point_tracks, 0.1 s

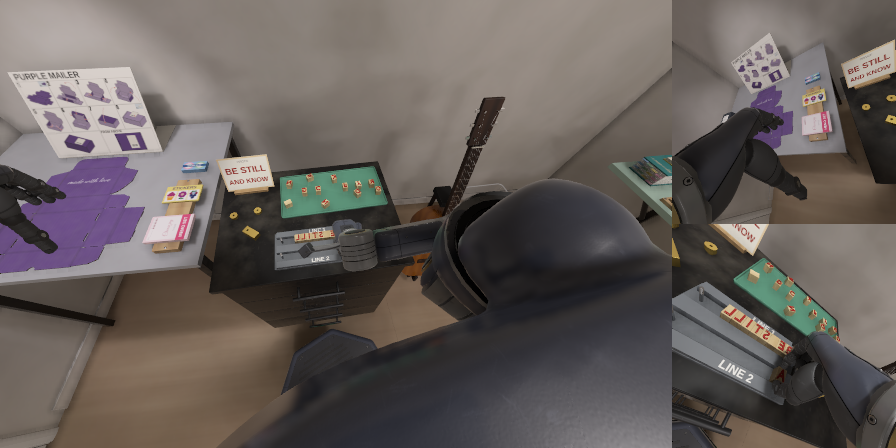R 13 66 659, 0 54 84, -12 -84 54, 10, tips 15 29 124, 15 64 126, 6 44 67, -9 41 59, -21 41 54. L -471 -9 369, 0 54 84, 51 72 -47, 96, tips 15 12 123, 21 -106 124, 4 -106 125, -13 -107 122, -28 -104 102. Base. Head -31 57. Camera 1447, 0 -54 -84
0: (340.4, 223.6, 0.558)
1: (340.1, 250.1, 0.651)
2: (338.9, 241.1, 0.667)
3: (0.015, 0.029, 0.124)
4: (0.015, 0.064, 0.126)
5: (0.006, 0.044, 0.067)
6: (-0.009, 0.041, 0.059)
7: (-0.021, 0.041, 0.054)
10: (-58.2, 160.9, 0.268)
11: (45.9, 244.5, 0.342)
12: (52.1, 194.1, 0.396)
13: (0.015, 0.012, 0.123)
14: (0.021, -0.106, 0.124)
15: (0.004, -0.106, 0.125)
16: (-0.013, -0.107, 0.122)
17: (-0.028, -0.104, 0.102)
base: (0.000, 0.000, 0.000)
head: (-0.534, 0.996)

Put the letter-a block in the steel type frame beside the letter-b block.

0: (340.4, 223.6, 0.558)
1: (340.0, 248.6, 0.653)
2: (339.1, 242.6, 0.664)
3: (0.015, 0.033, 0.123)
4: (0.015, 0.060, 0.125)
5: (0.006, 0.043, 0.067)
6: (-0.010, 0.041, 0.060)
10: (-58.0, 160.7, 0.268)
11: (45.9, 244.4, 0.342)
12: (52.2, 194.1, 0.396)
